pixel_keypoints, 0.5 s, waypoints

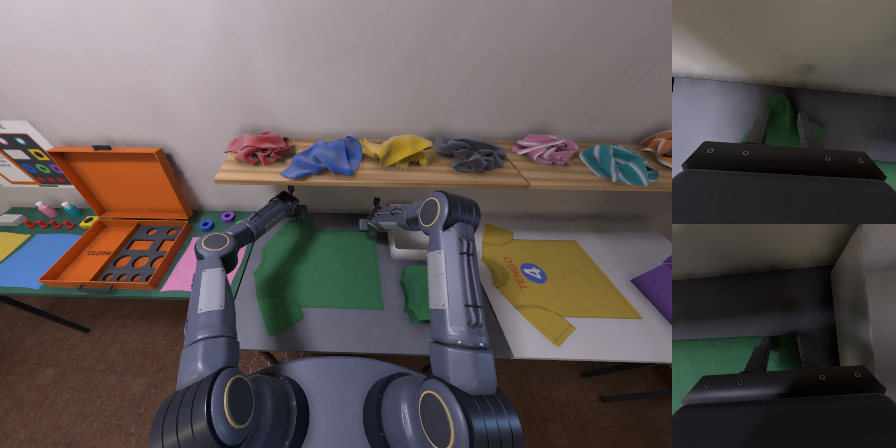R 148 26 982, 1 20 98, 100 2 -1, 39. L -175 -32 1037, 1 21 98, 100 1 -2, 39. Base. Head 0 48. Camera 775, 0 -67 -74

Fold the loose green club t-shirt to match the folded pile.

R538501437528509445539508446 L452477442464487449453487449 B500500500 E501500
